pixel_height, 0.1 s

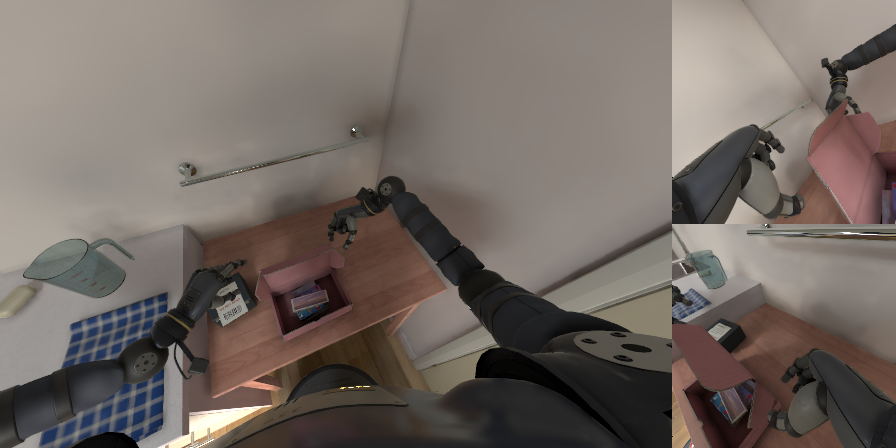R 9 577 384, -27 77 -58, -73 23 65, 27, tips 15 18 125, 15 75 125, 7 44 74, -10 40 66, -22 39 59. L -247 534 244, 32 70 64, -25 71 -65, 44, tips 15 -6 124, 15 -87 125, 6 -43 74, -10 -40 66, -21 -39 59. Base. Head -10 52. Camera 762, 0 79 62, 100 0 0

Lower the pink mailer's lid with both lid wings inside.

R338240185500500500499t500501500i500500500m500500500r500500500l500500500 L244274220499502499499t500500500i500500500m500500500r500500500l500500500 B500500500
